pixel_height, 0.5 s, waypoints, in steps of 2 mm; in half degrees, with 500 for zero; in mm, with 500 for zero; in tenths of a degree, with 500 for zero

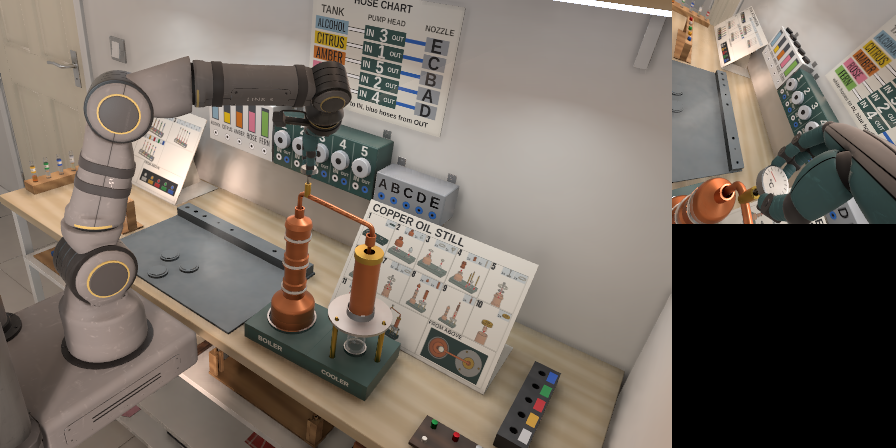R -16 398 924, -3 100 2, -6 -2 100, 25, tips 13 20 104, 20 58 105, 5 58 105. Base. Camera 1590, 4 49 87, 100 -9 0

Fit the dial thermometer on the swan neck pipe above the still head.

R308171590500500500485t501511497i499494499m500494498 B500500500
